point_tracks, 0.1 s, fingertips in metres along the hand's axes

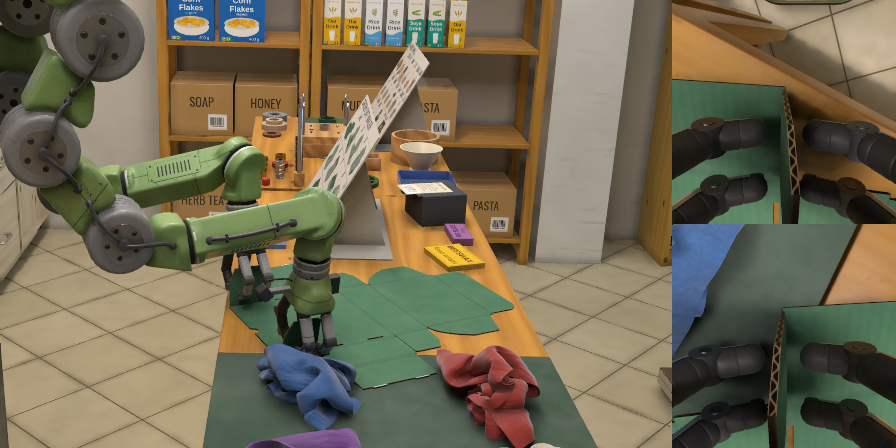R -56 207 1665, -11 88 45, -45 -45 77, 18, tips 18 -17 131, 18 17 130, -18 17 130, -18 -18 130. L -163 136 1856, 4 98 19, -46 -15 88, 18, tips 18 17 131, 18 -17 131, -18 -17 131, -18 17 131. Base. Camera 1592, 3 -94 -33
0: (308.1, 286.0, 1.610)
1: (306.0, 354.0, 1.650)
2: (296.3, 341.4, 1.679)
3 thumb: (0.018, -0.017, 0.131)
4 index: (0.018, 0.017, 0.130)
5 middle: (-0.018, 0.017, 0.130)
6 ring: (-0.018, -0.018, 0.130)
10: (243.0, 233.1, 1.832)
11: (242.9, 294.2, 1.872)
12: (250.8, 298.6, 1.839)
13 thumb: (0.018, 0.017, 0.131)
14 index: (0.018, -0.017, 0.131)
15 middle: (-0.018, -0.017, 0.131)
16 ring: (-0.018, 0.017, 0.131)
base: (0.000, 0.000, 0.000)

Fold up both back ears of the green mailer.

0: (315.9, 281.3, 1.613)
1: (313.7, 349.4, 1.653)
2: (303.8, 336.9, 1.682)
3 thumb: (0.018, -0.017, 0.130)
5 middle: (-0.018, 0.018, 0.131)
10: (249.5, 228.6, 1.837)
11: (249.3, 289.7, 1.877)
12: (257.3, 294.1, 1.843)
13 thumb: (0.018, 0.017, 0.130)
